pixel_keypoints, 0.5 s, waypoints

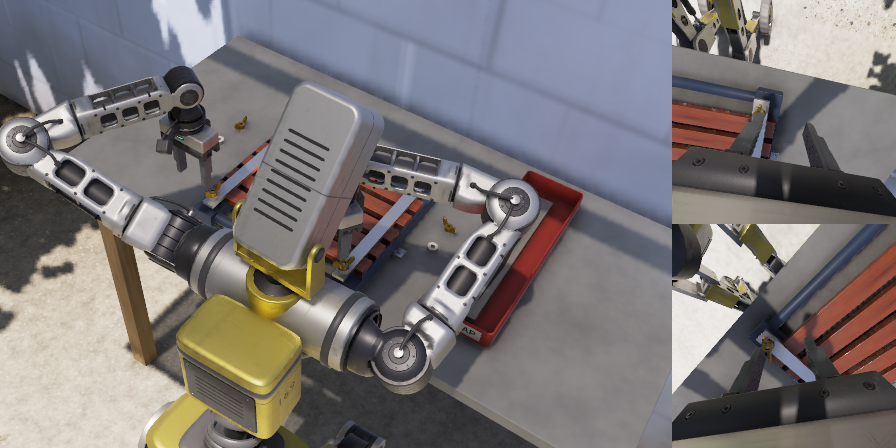R 0 32 1433, -4 68 73, -41 -68 61, 55. L -284 -104 1543, -4 68 73, -81 -45 37, 55. Base. Camera 1992, 4 -68 -73

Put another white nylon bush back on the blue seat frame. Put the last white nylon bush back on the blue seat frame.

R605422547603505548588474541 L375263596369324589390339594 B500500500
